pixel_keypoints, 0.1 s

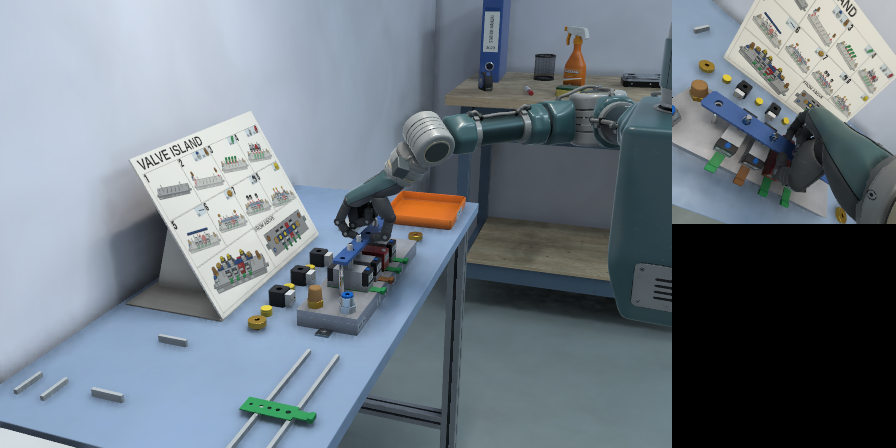R 52 33 1290, 0 94 34, -93 -12 34, 10, tips 17 30 106, 18 65 107, 7 45 63, -10 42 56, -22 42 51. Base. Camera 556, -1 -94 -34

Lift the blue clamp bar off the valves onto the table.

R529420497532517498523515496t501511495i502489495m500500500r500500500l500500500 B500500500
